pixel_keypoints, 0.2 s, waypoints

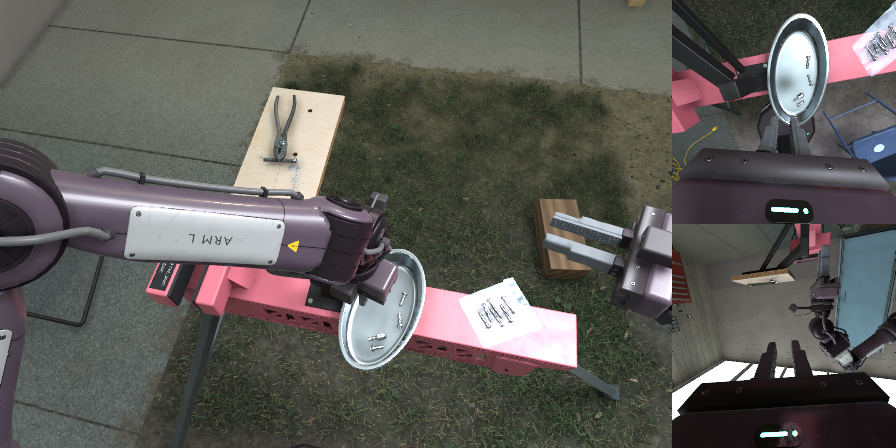R 265 10 556, -86 -33 39, -48 80 -37, 21. L 32 111 738, 6 49 87, 88 39 -28, 16. Camera 878, -6 -49 -87

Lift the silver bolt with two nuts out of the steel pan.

R834567508726491497716533499 L535579548541634538528609545
